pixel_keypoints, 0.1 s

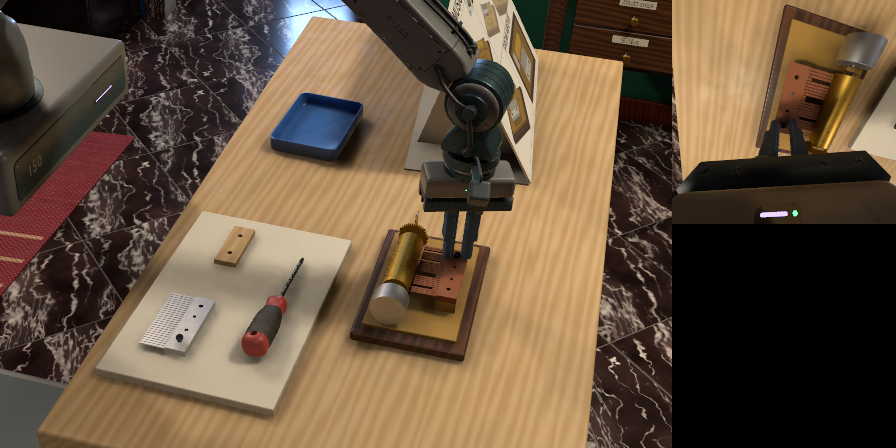R 158 31 1406, -5 81 58, -99 1 -10, 13. Base. Camera 898, 4 -81 -58

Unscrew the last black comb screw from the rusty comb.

R631418500632540495608529505 B500500500
